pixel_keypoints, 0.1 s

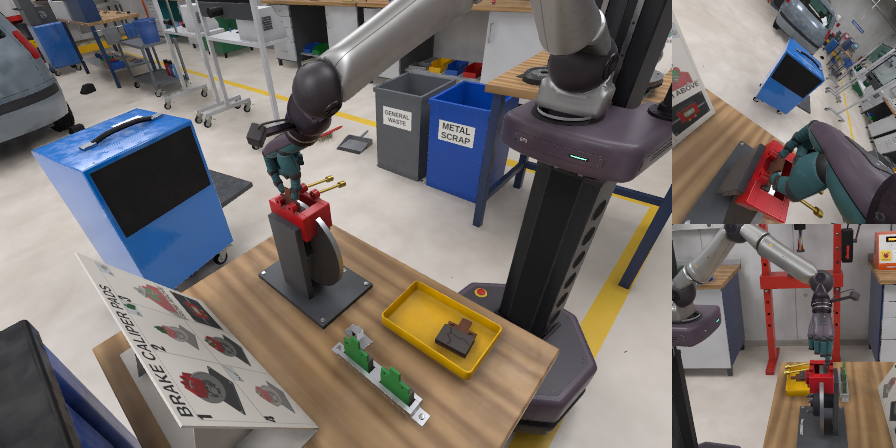R -94 -66 720, 10 79 61, -69 -38 61, 14, tips 15 26 124, 15 67 126, 7 43 74, -10 40 66, -21 39 60. Base. Camera 1450, -10 -79 -61

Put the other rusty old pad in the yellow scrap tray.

R439362500456451503447445497t500505500i500494500m500500500r500500499l500500500 B500500500
